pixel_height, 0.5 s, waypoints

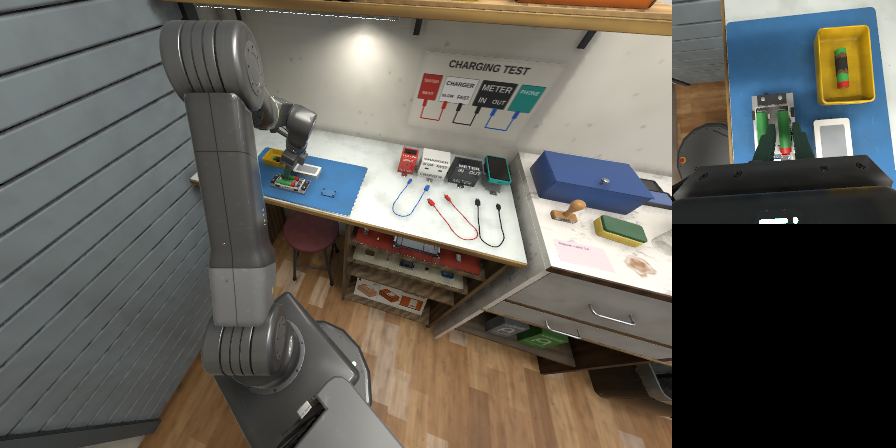R -179 545 671, -36 93 12, 31 0 95, 23. Base. Camera 602, 0 79 61, 100 0 0

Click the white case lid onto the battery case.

R305160077500500500553 B500500500
